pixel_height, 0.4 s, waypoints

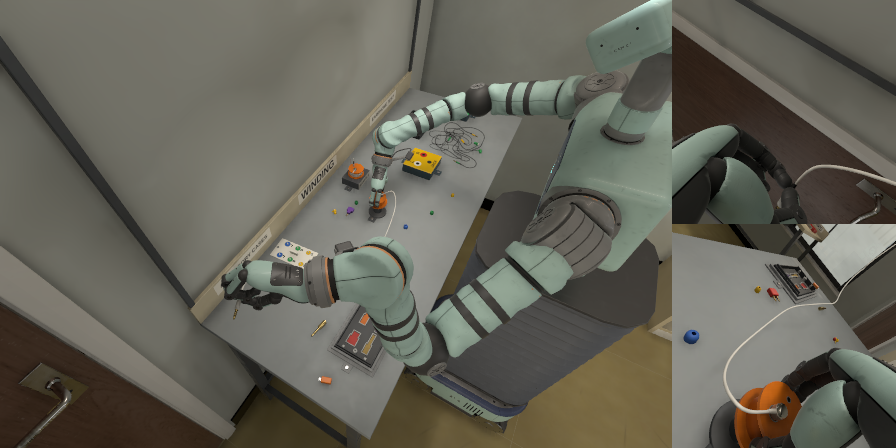R 109 845 799, 0 100 1, -38 1 -92, 36, tips 13 14 104, 18 63 105, 3 61 105. L -153 444 232, -69 71 -13, 72 69 -5, 0, tips 15 -31 91, 16 -45 92, 5 -37 56. Base. Camera 906, -3 77 64, 100 3 0

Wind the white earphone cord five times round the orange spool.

R377199058500441500485t502532490i499481495m500489496 L235301461500500500501t500497498i500502499m500500500 B500500500
